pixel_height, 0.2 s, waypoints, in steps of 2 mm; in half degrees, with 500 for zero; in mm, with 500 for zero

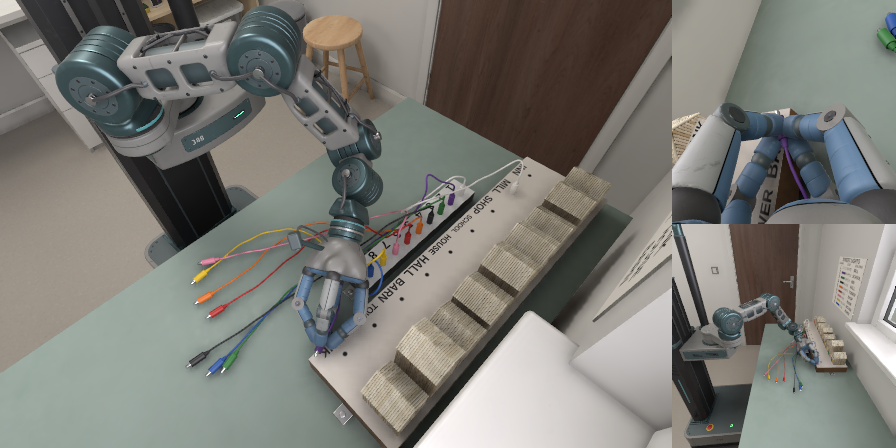R -52 610 232, -25 43 -87, 3 90 44, 8, tips 0 -11 155, 9 0 154, 0 16 157, -17 0 157. Camera 1404, -4 80 60, 100 5 0

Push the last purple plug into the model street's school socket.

R320335397500500500492t500517489i476500482m500467477r532500478
